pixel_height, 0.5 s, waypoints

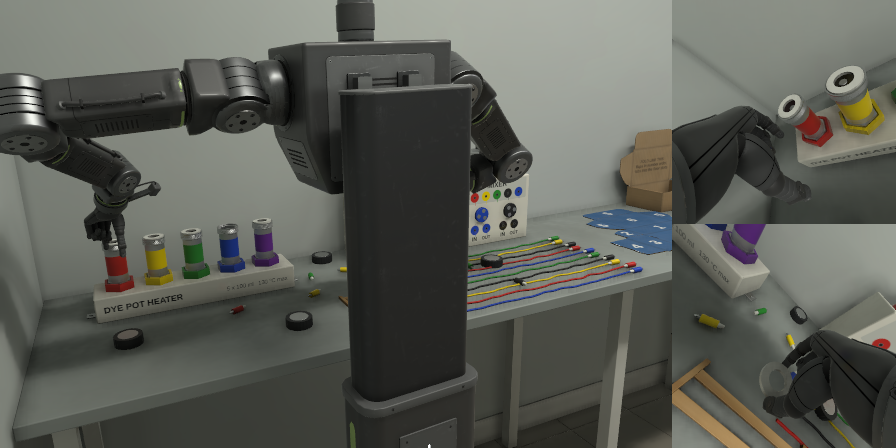R 57 454 1279, 0 100 0, -46 0 89, 26, tips 12 13 104, 12 66 105, 5 37 53, -8 34 48, -18 34 44. L -493 348 1138, 0 100 1, 72 1 -69, 46, tips 12 0 104, 12 -79 105, 5 -37 63, -8 -34 56, -18 -33 50. Base. Camera 528, -1 27 96, 100 4 0

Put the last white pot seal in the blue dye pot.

R323227151501474500485t501513498i501487498m500501499r500501499l500501499 L123308071499489499499t500499500i500501500m500500500r500500500l500500500 B500500500
